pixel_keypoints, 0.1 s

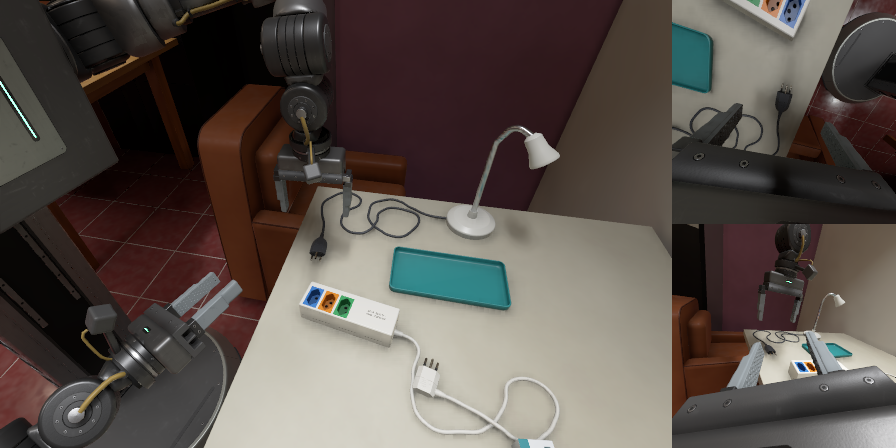R -171 92 525, 60 -60 53, 70 7 -71, 58. L -40 -33 678, 1 74 67, -99 -9 12, 109. Camera 569, -2 -74 -67

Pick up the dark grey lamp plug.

R314686500 L476413533456487526502493533
